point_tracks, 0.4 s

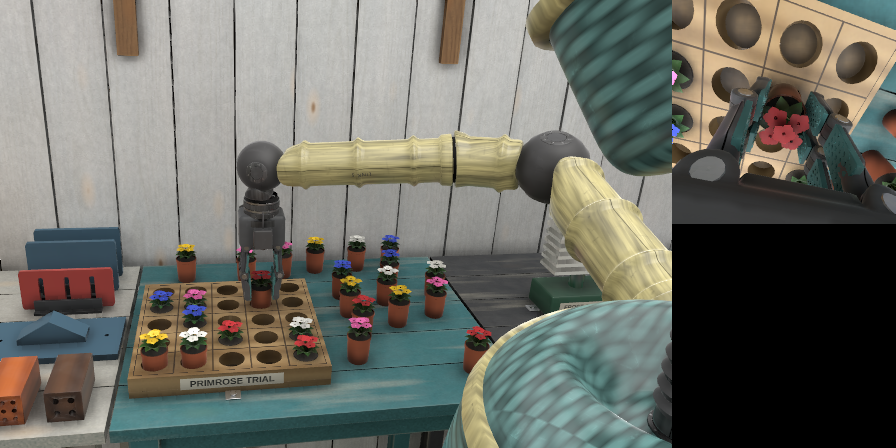R -139 114 1195, -5 93 37, 98 -2 18, 38. Base. Camera 1475, 5 -93 -37
0: (260.4, 224.4, 1.151)
1: (244.4, 284.8, 1.190)
2: (275.5, 283.6, 1.201)
base: (0.000, 0.000, 0.000)

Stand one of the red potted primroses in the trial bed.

0: (260.6, 229.6, 1.155)
1: (245.0, 289.6, 1.194)
2: (275.1, 288.4, 1.205)
